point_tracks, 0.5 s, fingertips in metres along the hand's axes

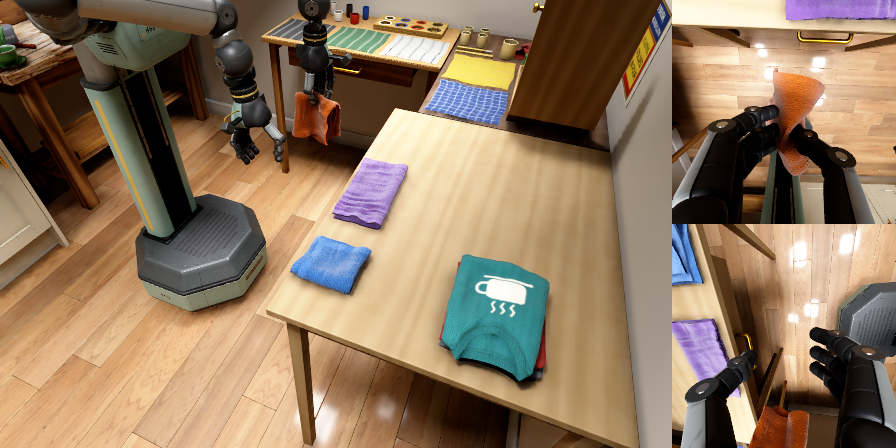R -176 -169 999, 15 75 65, -91 -15 38, 60, tips 0 -40 145, 23 37 147, 0 38 146, -23 38 147. L -52 -345 1119, -1 71 70, -43 63 -65, 8, tips 0 15 146, 23 -15 146, 0 -11 147, -23 -14 146. Base. Camera 1508, 1 -72 -70
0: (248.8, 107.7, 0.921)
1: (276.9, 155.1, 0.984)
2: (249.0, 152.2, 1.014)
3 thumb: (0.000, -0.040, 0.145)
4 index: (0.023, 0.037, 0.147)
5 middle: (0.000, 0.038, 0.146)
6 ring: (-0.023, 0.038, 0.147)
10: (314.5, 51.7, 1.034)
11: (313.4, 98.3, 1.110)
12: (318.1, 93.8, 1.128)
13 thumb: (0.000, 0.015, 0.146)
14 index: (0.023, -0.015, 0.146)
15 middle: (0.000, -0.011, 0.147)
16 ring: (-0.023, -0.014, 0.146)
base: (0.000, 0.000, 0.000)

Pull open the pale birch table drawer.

0: (250.0, 107.7, 0.923)
1: (277.9, 155.0, 0.985)
2: (250.0, 152.2, 1.015)
4 index: (0.023, 0.038, 0.147)
5 middle: (0.000, 0.038, 0.147)
10: (315.7, 52.0, 1.036)
11: (315.0, 97.8, 1.114)
12: (318.4, 94.7, 1.126)
13 thumb: (0.000, 0.010, 0.145)
14 index: (0.023, -0.015, 0.147)
15 middle: (0.000, -0.004, 0.145)
base: (-0.008, -0.005, 0.000)
